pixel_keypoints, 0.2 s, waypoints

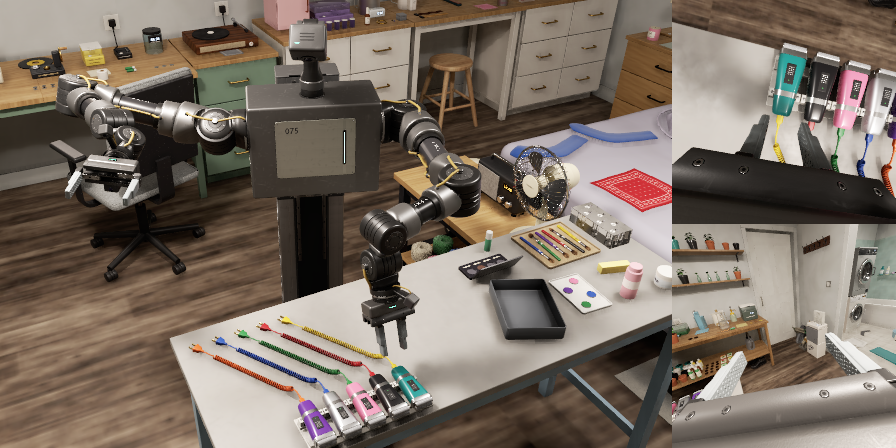R -507 -61 1425, -4 60 -80, -99 -12 -4, 110. L 132 282 1535, 15 96 25, -90 24 -37, 41. Camera 1159, 0 -84 -54

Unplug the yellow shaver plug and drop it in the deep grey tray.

R280412500293462500233450500 L549613506545691506567679506
